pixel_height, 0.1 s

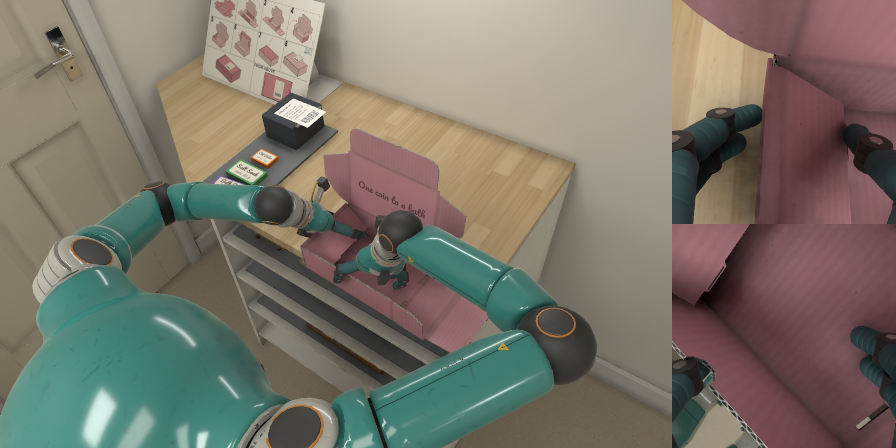R -22 875 645, -27 92 30, 96 25 10, 99, tips 0 -57 145, 12 54 147, -12 63 145. L -70 878 794, 48 77 43, 76 -12 -64, 63, tips 0 51 145, 12 -23 147, -12 -35 147. Base. Camera 913, -7 74 67, 100 10 0

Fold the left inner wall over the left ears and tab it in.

R365283027498501505497t500501500i500500500m500496502 L341226030504500507491t500491500i500505499m500505499 B500500500
